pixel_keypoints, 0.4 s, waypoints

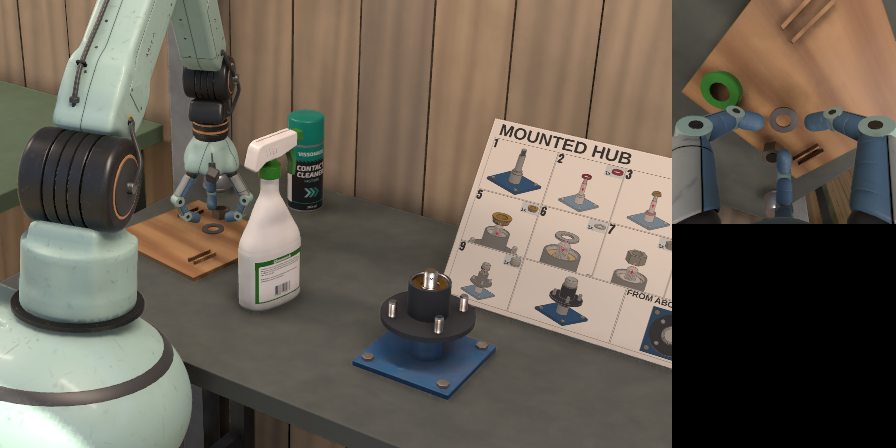R -212 -12 1923, -3 90 43, -92 -19 34, 49, tips 0 -32 133, 28 17 133, -28 16 133. Base. Camera 856, 2 -90 -43

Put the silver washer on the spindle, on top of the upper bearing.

R376410505396513504358501505t500499501i500500500m500500500 B500500500
